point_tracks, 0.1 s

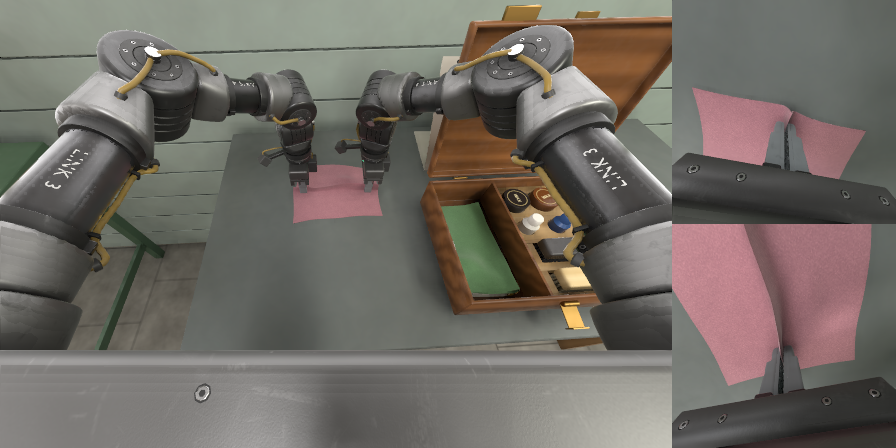R 94 -109 745, -1 54 84, -1 -84 54, 3. L -96 -106 744, -1 54 84, -5 -84 54, 2. Base. Head 0 57. Camera 584, 0 -54 -84
0: (372.2, 154.6, 0.644)
1: (367.2, 188.9, 0.739)
2: (366.6, 183.1, 0.751)
10: (297.5, 155.6, 0.643)
11: (302.4, 183.9, 0.750)
12: (302.3, 189.7, 0.738)
base: (0.000, 0.000, 0.000)
head: (0.001, 0.999)

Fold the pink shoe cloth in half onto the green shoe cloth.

0: (372.4, 153.5, 0.641)
1: (367.3, 187.7, 0.737)
2: (366.7, 182.5, 0.748)
10: (296.8, 154.4, 0.639)
11: (302.3, 183.2, 0.746)
12: (302.1, 188.5, 0.735)
